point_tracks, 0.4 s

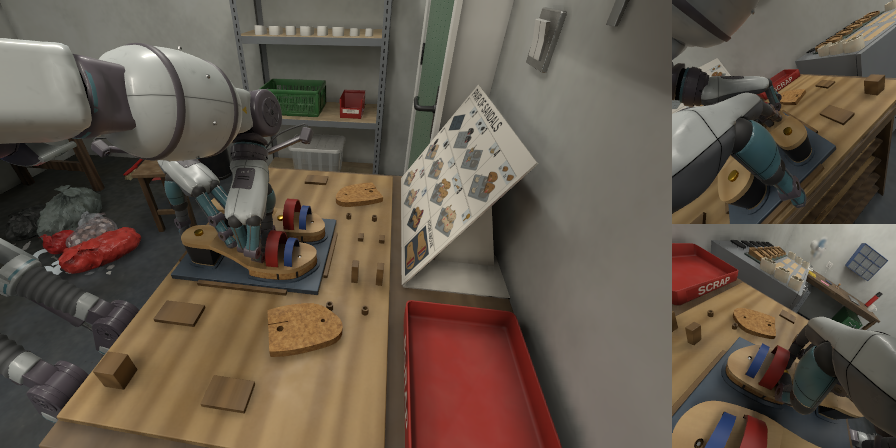R -136 53 620, 7 84 53, -17 54 -83, 1, tips 24 41 135, 27 70 137, 8 55 79. L -254 19 654, 12 92 39, -85 -11 51, 119, tips 22 14 152, 31 -137 151, 6 -138 152. Base. Camera 463, 0 -81 -59
0: (249.1, 194.3, 0.556)
1: (264.1, 248.2, 0.629)
2: (260.2, 255.0, 0.612)
3: (0.024, 0.041, 0.135)
4: (0.027, 0.070, 0.137)
5: (0.008, 0.055, 0.079)
10: (188.2, 173.1, 0.607)
11: (183.9, 228.3, 0.689)
12: (230.0, 237.2, 0.618)
13: (0.022, 0.014, 0.152)
14: (0.031, -0.137, 0.151)
15: (0.006, -0.138, 0.152)
base: (0.000, 0.000, 0.000)

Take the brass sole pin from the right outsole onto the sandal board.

0: (248.8, 189.5, 0.551)
1: (263.9, 244.6, 0.623)
2: (260.1, 251.0, 0.606)
3: (0.028, 0.071, 0.116)
4: (0.033, 0.042, 0.116)
5: (0.008, 0.056, 0.078)
10: (192.0, 180.1, 0.612)
11: (184.8, 232.0, 0.694)
12: (229.8, 244.7, 0.630)
14: (0.029, -0.121, 0.156)
15: (0.005, -0.121, 0.157)
